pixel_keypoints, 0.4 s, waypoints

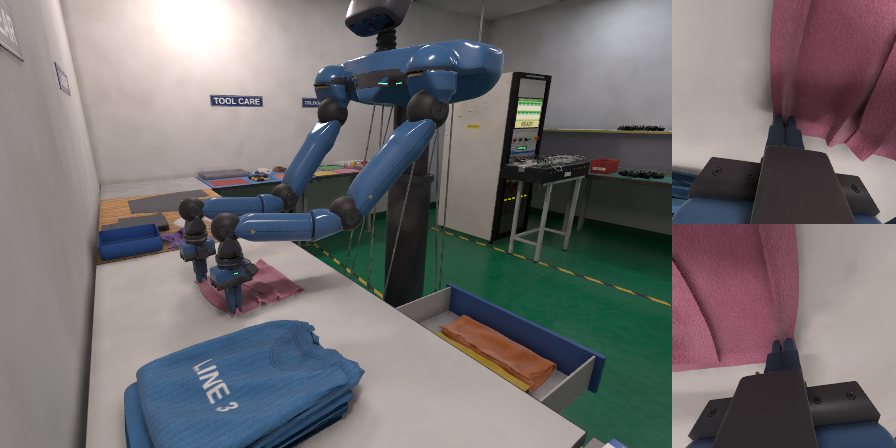R -429 170 1086, 1 95 30, -75 20 -62, 5. L -272 223 914, 0 96 29, 75 -19 63, 6. Base. Camera 1278, -1 -96 -29

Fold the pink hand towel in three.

R361523498367574496363577501 L390559491401618494389625488 B500500500
